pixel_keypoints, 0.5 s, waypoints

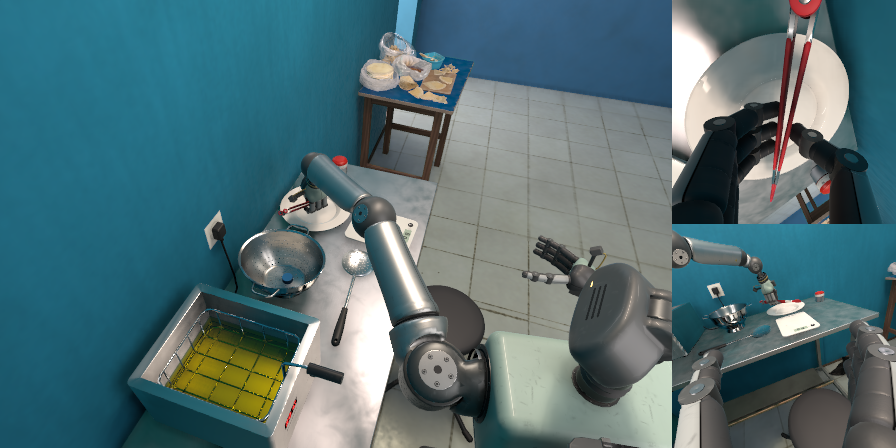R 530 96 1098, -83 -35 44, 56 -46 69, 126, tips 0 -75 145, 23 74 147, 0 74 147, -23 74 147. L -87 -73 1410, -16 40 90, -54 -80 26, 8, tips 0 13 143, 23 -11 146, 0 -12 145, -23 -14 145. Camera 1013, 2 -72 -70

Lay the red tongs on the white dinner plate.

R746580500691575500703532500 L477444517471465516475470518t500491496i500506498m500506498r500506498
